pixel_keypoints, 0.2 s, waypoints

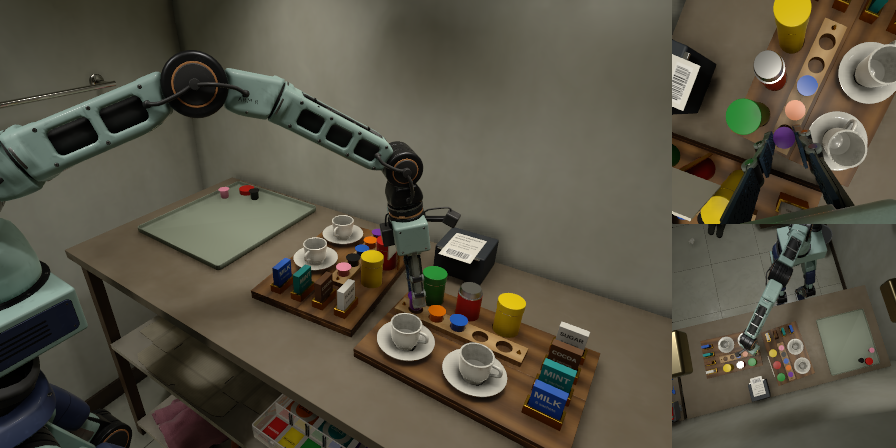R 163 136 912, 19 85 49, 6 48 -87, 34. Base. Camera 1424, -1 -87 -49

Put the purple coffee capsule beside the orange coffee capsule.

R572533507576595504581616510
